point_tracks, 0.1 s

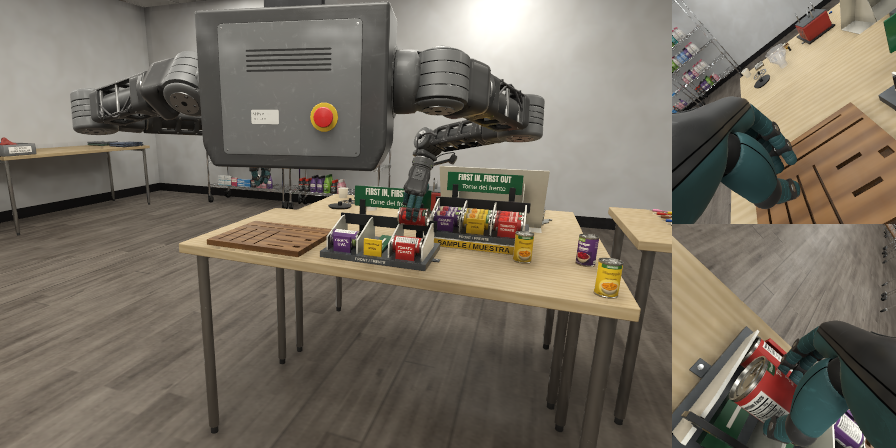R 240 -33 1360, -10 87 48, -38 41 -83, 45, tips 14 17 124, 24 77 125, 6 77 125, -10 43 56. L -245 -141 1446, 5 94 32, -40 32 -86, 16, tips 15 -31 125, 24 -62 126, 6 -62 126, -10 -40 66. Base. Camera 431, 0 -97 -24
0: (421.1, 175.8, 1.303)
1: (416.0, 208.0, 1.387)
2: (411.0, 216.3, 1.333)
3: (0.014, 0.017, 0.124)
4: (0.024, 0.077, 0.125)
5: (0.006, 0.077, 0.125)
6: (-0.010, 0.043, 0.056)
10: (255.5, 142.6, 1.407)
11: (256.4, 181.0, 1.430)
12: (262.5, 178.4, 1.461)
13: (0.015, -0.031, 0.125)
14: (0.024, -0.062, 0.126)
15: (0.006, -0.062, 0.126)
16: (-0.010, -0.040, 0.066)
base: (0.000, 0.000, 0.000)

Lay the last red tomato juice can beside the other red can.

0: (422.2, 175.6, 1.302)
1: (415.8, 208.5, 1.381)
2: (411.9, 215.0, 1.339)
3: (0.020, 0.064, 0.105)
4: (0.022, 0.052, 0.119)
5: (0.005, 0.052, 0.116)
16: (-0.010, -0.041, 0.066)
